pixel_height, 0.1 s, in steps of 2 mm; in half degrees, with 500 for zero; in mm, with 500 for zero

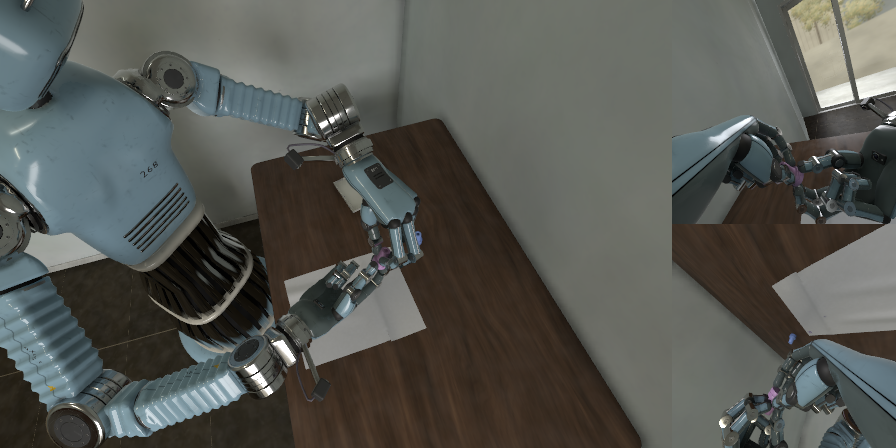R 15 561 260, 63 -60 48, 34 78 53, 16, tips 16 74 126, 26 105 128, 7 106 128, -10 65 58, -22 63 51. L 33 531 271, -13 96 -25, -68 10 73, 7, tips 16 -74 126, 25 -97 126, 6 -98 126, -9 -64 58, -22 -62 51. Camera 1523, -8 84 53, 100 9 0

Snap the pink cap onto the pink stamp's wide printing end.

R372269478501500499485t500506498i499494499m500493498r500500500l500499500 L381255494500500501493t501491497i498507498m500510496r500500501l501500500
